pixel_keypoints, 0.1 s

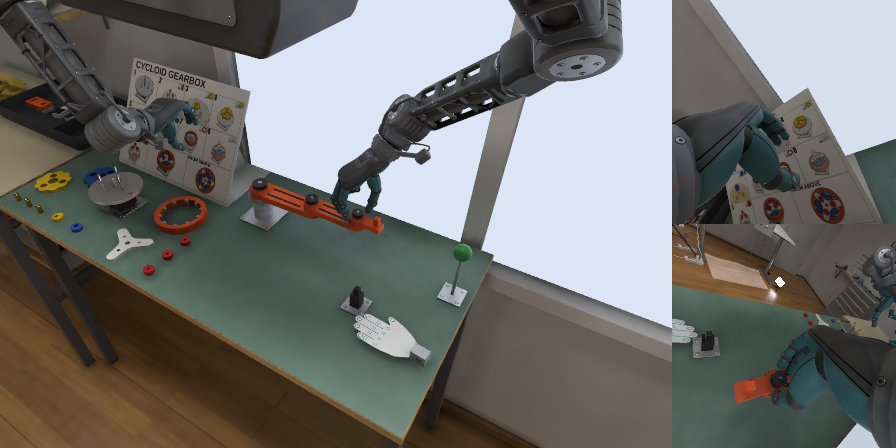R 46 -30 982, 0 75 66, -96 17 -20, 33, tips 14 23 124, 24 71 125, 6 70 125, -10 40 62. L -347 -211 1059, 15 31 94, -23 93 -27, 52, tips 15 -14 124, 24 -81 126, 7 -80 125, -10 -40 66. Base. Camera 1555, 0 -75 -66

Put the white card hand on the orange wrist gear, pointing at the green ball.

R522405497531473497510478498t500499500i500499500m500500500r500500504 L324321500344386499355341501t500500500i500500500m500500500r500500500 B500500500
